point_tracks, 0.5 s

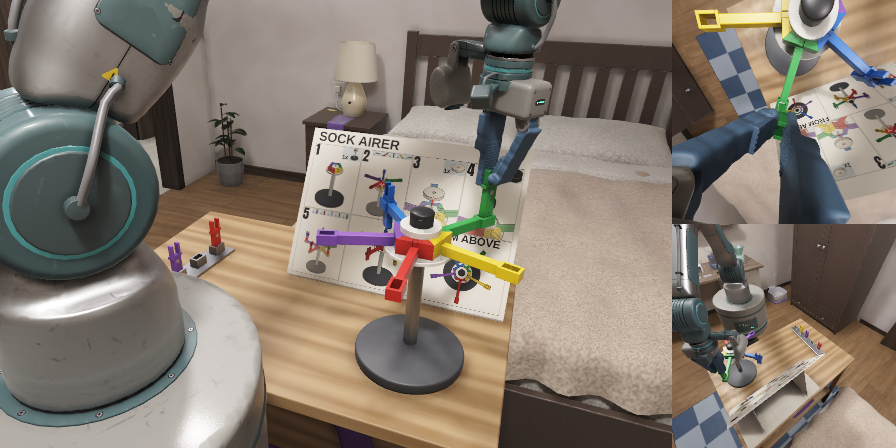R 228 -70 748, -2 89 46, -54 -39 74, 9. Camera 543, 1 -90 -44
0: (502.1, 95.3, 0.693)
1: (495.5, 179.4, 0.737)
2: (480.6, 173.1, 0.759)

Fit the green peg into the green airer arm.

0: (500.7, 104.4, 0.699)
1: (491.9, 186.3, 0.746)
2: (481.7, 181.8, 0.761)
